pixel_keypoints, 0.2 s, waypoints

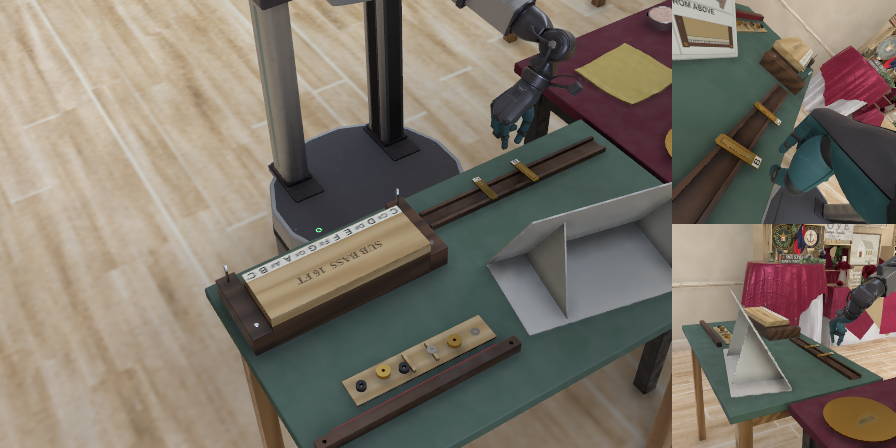R 388 -183 1928, 6 70 71, -87 38 -30, 6, tips 15 30 122, 16 65 123, 6 36 87, -9 32 78, -18 32 70. Base. Camera 1334, -7 -70 -71

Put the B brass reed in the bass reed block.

R688339495689399496677407495t500500500m500500500r500500500l501500500 B500500500
